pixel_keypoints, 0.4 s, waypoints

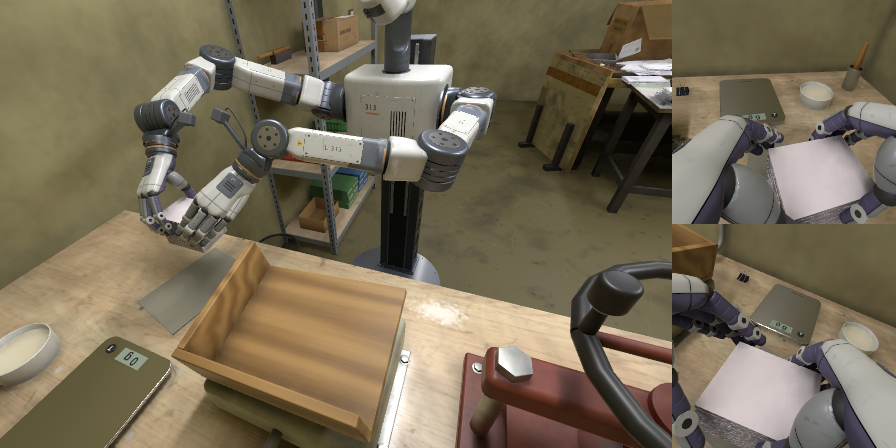R -333 -15 669, 40 80 46, -38 60 -71, 72, tips 15 4 124, 21 91 126, 4 91 125, -13 91 122, -28 88 109. L -280 -17 640, -56 46 69, 37 -60 71, 96, tips 15 12 123, 21 -106 124, 4 -106 125, -13 -107 122, -28 -104 102. Base. Camera 519, -8 -79 -61

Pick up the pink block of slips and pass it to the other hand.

R312415500361472492335503508t502534496i499482500m500491499r500494500l500500500 L381447524382469520345517522
